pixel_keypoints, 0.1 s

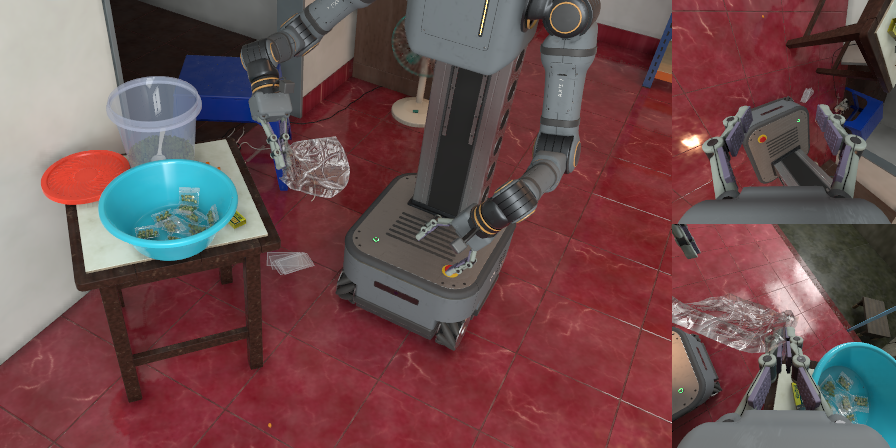R -112 -134 1397, 22 97 -10, -85 14 -50, 1. L 211 59 1399, -52 44 73, -64 -77 1, 84. Camera 1538, 6 -75 -66

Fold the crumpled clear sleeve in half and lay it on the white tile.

R438325496464401496457404499 L638498491581497487607555495
